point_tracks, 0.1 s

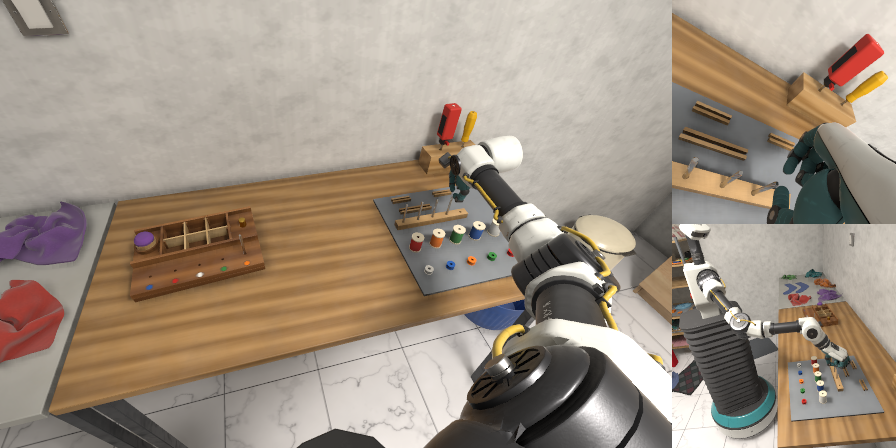R 324 -78 885, -1 72 70, 1 -70 72, 6, tips 18 32 106, 18 62 108, 7 44 74, -10 40 66, -22 39 59. Base. Head -37 43. Camera 1452, 2 -71 -70
0: (465.9, 157.1, 0.801)
1: (454.1, 197.6, 0.875)
2: (451.7, 191.6, 0.894)
3: (0.018, 0.032, 0.106)
4: (0.018, 0.062, 0.108)
5: (0.007, 0.044, 0.074)
6: (-0.010, 0.040, 0.066)
7: (-0.022, 0.039, 0.059)
base: (0.000, 0.000, 0.000)
head: (-0.643, 0.743)

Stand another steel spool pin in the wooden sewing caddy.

0: (464.9, 159.6, 0.806)
1: (453.2, 199.6, 0.880)
2: (450.8, 193.6, 0.899)
3: (0.018, 0.032, 0.107)
4: (0.018, 0.062, 0.107)
5: (0.007, 0.044, 0.073)
7: (-0.021, 0.039, 0.059)
head: (-0.641, 0.743)
